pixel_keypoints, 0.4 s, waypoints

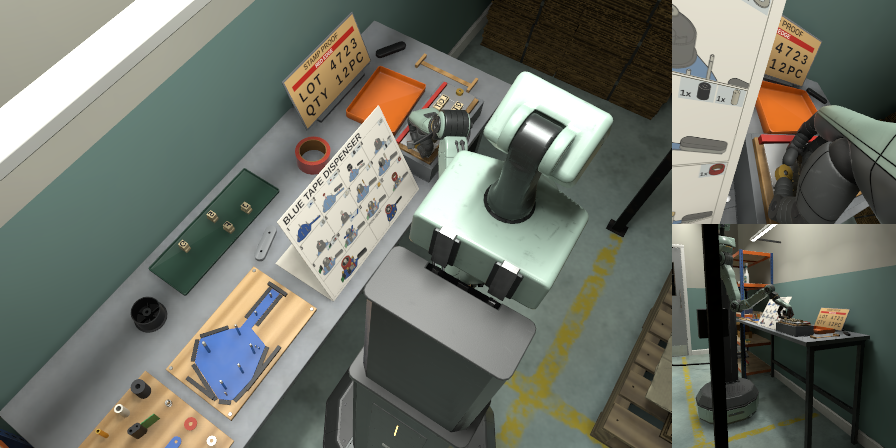R 231 -220 1684, 2 50 87, -26 -83 48, 6, tips 21 38 128, 25 75 130, 8 52 80, -13 49 72. Base. Camera 2296, -2 -50 -87

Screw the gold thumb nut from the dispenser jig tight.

R584341501585387501576377501t501497500i499502500m500500500r500500500 B500500500
